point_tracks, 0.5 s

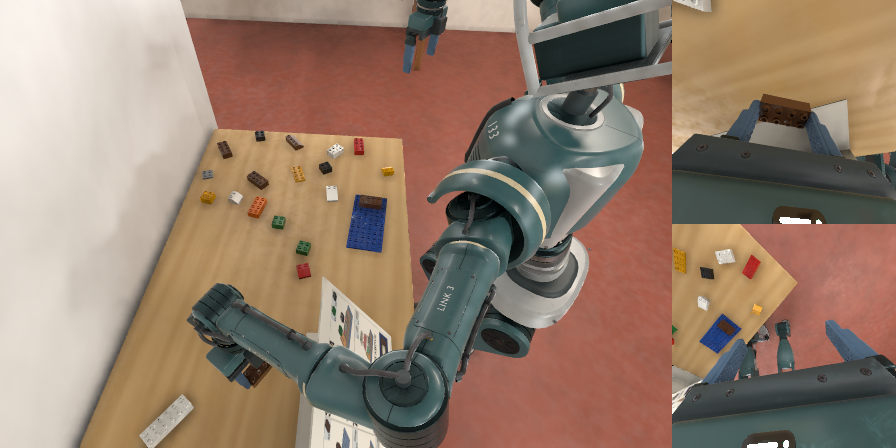R 222 -440 968, -1 61 79, 64 -60 48, 110. L -148 271 692, 13 69 71, 60 -63 49, 62. Base. Camera 815, 2 -61 -79
0: (428.3, 9.2, 0.873)
1: (405.1, 67.4, 0.937)
2: (430.9, 48.5, 0.999)
10: (237.3, 335.6, 0.607)
11: (272.4, 347.8, 0.713)
12: (241.6, 383.2, 0.672)
base: (0.000, 0.000, 0.000)

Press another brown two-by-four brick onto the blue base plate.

0: (428.3, 8.9, 0.872)
1: (405.0, 67.2, 0.936)
2: (430.9, 48.3, 0.998)
10: (272.9, 252.8, 0.641)
11: (301.5, 282.5, 0.738)
12: (270.9, 302.7, 0.710)
